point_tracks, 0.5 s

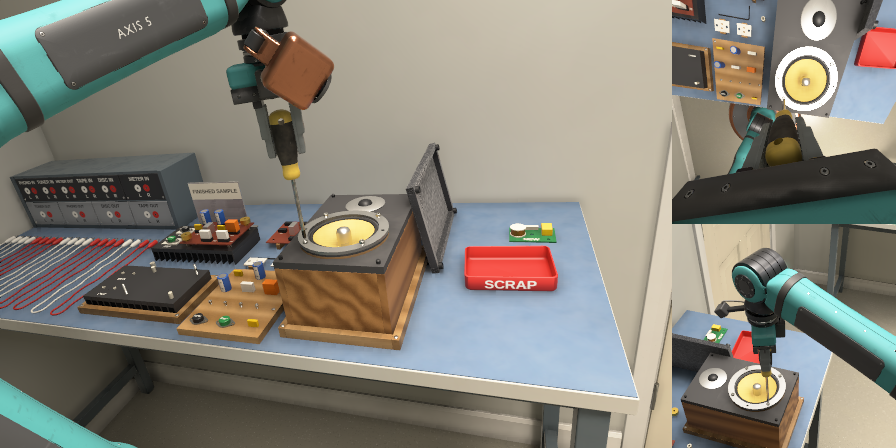R -73 -113 662, 15 90 42, 99 -16 -3, 32. Camera 476, -15 -90 -42
0: (267.3, 59.5, 0.611)
1: (267.5, 148.5, 0.662)
2: (302.8, 142.7, 0.661)

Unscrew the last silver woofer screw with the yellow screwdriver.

0: (269.2, 66.2, 0.615)
1: (274.8, 155.8, 0.653)
2: (297.5, 147.1, 0.677)
